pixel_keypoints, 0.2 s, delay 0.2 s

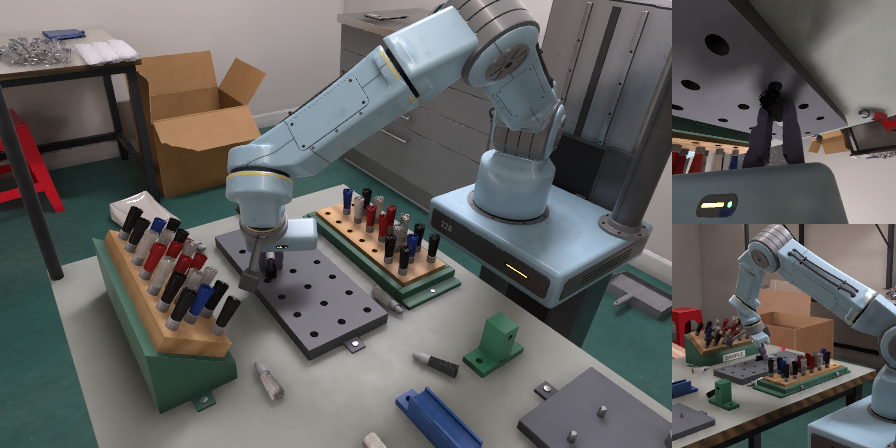R -111 62 781, -6 64 77, -99 4 -11, 13. Base. Camera 1307, 3 -85 -53

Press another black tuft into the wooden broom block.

R433414489443504478430506479 B500500500
